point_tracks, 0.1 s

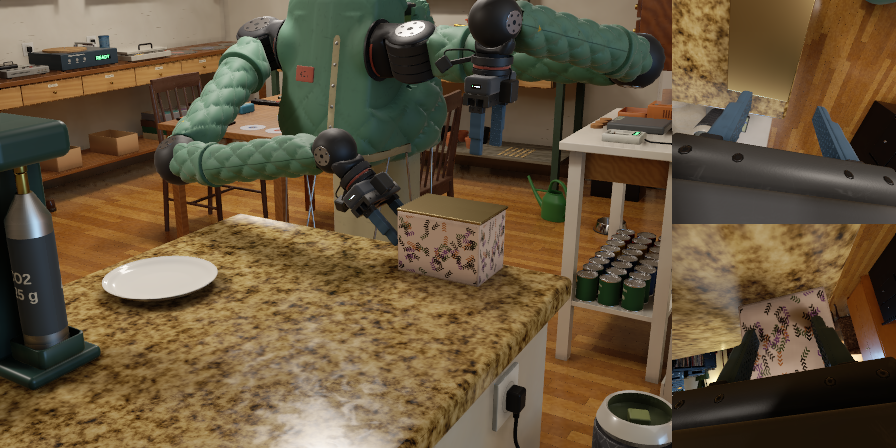R 129 16 1455, 63 75 -19, 57 -28 78, 61. L 262 -141 1354, 0 94 34, 57 -27 77, 70. Camera 533, -3 -95 -32
0: (362.8, 184.0, 1.478)
1: (392.7, 237.8, 1.423)
2: (414.2, 225.4, 1.486)
10: (490.2, 73.1, 1.313)
11: (496.0, 137.5, 1.388)
12: (474.0, 147.5, 1.319)

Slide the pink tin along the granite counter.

0: (375.8, 185.9, 1.463)
1: (406.4, 240.3, 1.408)
2: (427.6, 227.8, 1.471)
10: (490.1, 73.0, 1.313)
11: (495.9, 137.4, 1.388)
12: (473.9, 147.4, 1.319)
